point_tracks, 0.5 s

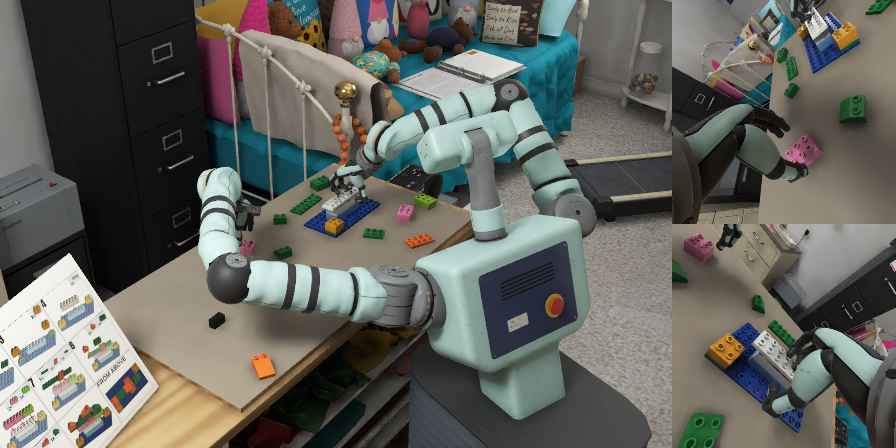R 28 -60 2029, 1 86 52, -81 -30 50, 28, tips 13 11 91, 13 67 91, 5 37 61. L -211 23 1925, 1 85 53, -18 52 -84, 50, tips 13 -8 105, 20 -71 106, 6 -71 105. Base. Camera 1092, -1 -85 -53
0: (346.6, 153.1, 1.967)
1: (354.9, 200.9, 2.017)
2: (338.4, 195.2, 2.041)
3: (0.013, 0.011, 0.091)
4: (0.013, 0.067, 0.091)
5: (0.005, 0.037, 0.061)
10: (239.0, 186.9, 1.862)
11: (238.2, 241.2, 1.896)
12: (246.5, 224.8, 1.954)
13: (0.013, -0.008, 0.105)
14: (0.020, -0.071, 0.106)
15: (0.006, -0.071, 0.105)
base: (0.000, 0.000, 0.000)

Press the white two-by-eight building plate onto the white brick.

0: (346.9, 164.1, 1.978)
1: (355.2, 211.1, 2.029)
2: (338.6, 205.2, 2.054)
3: (0.012, 0.012, 0.091)
4: (0.014, 0.067, 0.091)
5: (0.005, 0.036, 0.062)
10: (239.2, 186.8, 1.862)
11: (238.5, 241.1, 1.896)
12: (246.7, 224.7, 1.954)
13: (0.013, -0.007, 0.104)
14: (0.021, -0.070, 0.106)
